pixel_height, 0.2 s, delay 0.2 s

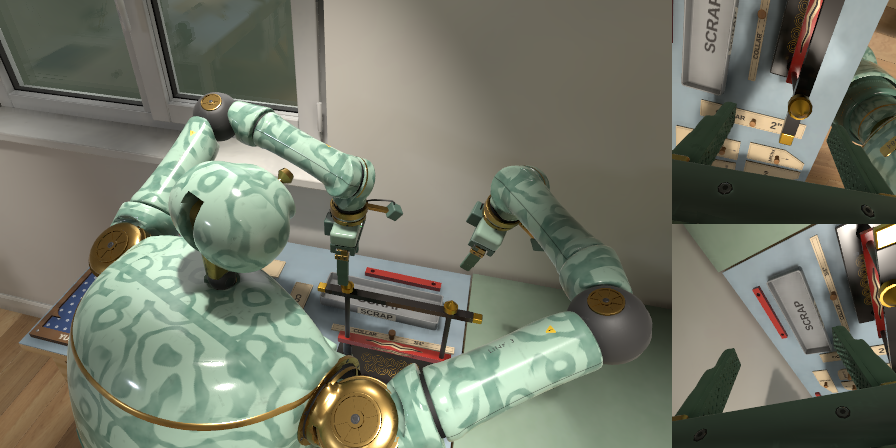R 268 689 765, -13 92 37, -48 27 -83, 87. L 15 722 755, -1 100 1, -24 1 -97, 86. Base. Camera 1032, -1 64 77, 100 1 0

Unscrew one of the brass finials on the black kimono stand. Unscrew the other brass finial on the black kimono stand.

R467262327485481488485 L347265308499595501487 B500500500
